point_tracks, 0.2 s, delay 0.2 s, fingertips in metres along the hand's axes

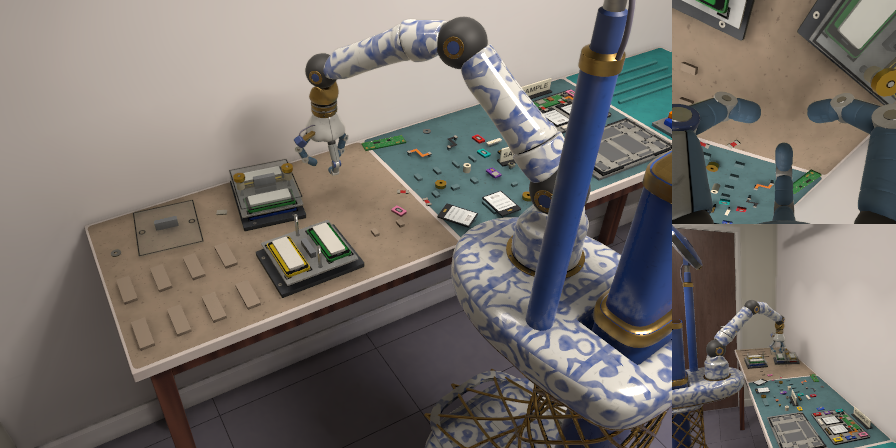R -21 -142 1599, 3 77 64, -37 -58 72, 47, tips 0 -31 133, 27 16 133, -27 16 133. Base. Camera 1046, -4 -76 -64
0: (324.1, 121.8, 1.522)
1: (331.3, 171.9, 1.574)
2: (321.4, 157.6, 1.623)
3 thumb: (0.000, -0.031, 0.133)
4 index: (0.027, 0.016, 0.133)
5 middle: (-0.027, 0.016, 0.133)
base: (0.000, 0.000, 0.000)

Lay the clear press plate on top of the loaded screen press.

0: (321.1, 98.9, 1.608)
1: (327.5, 147.2, 1.661)
2: (319.5, 133.8, 1.710)
3 thumb: (0.000, -0.032, 0.133)
5 middle: (-0.026, 0.015, 0.133)
